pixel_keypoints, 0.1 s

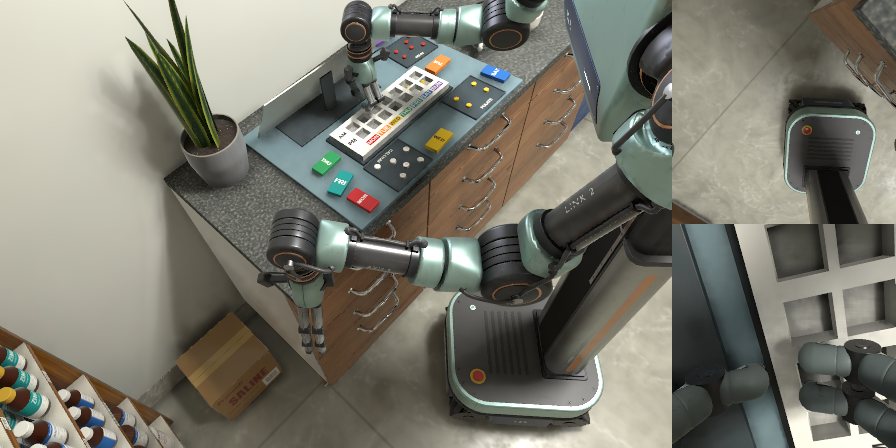R 74 -318 1252, 12 56 82, 58 64 -51, 15, tips 0 -17 129, 12 15 130, -12 15 130. L -30 153 869, 13 56 82, 9 -83 55, 126, tips 0 75 145, 12 -74 147, -12 -74 147. Base. Camera 918, -13 -56 -82

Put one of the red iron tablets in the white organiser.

R542249508538299509545310510t500501500i500500500m500499500 L471578500 B500500500
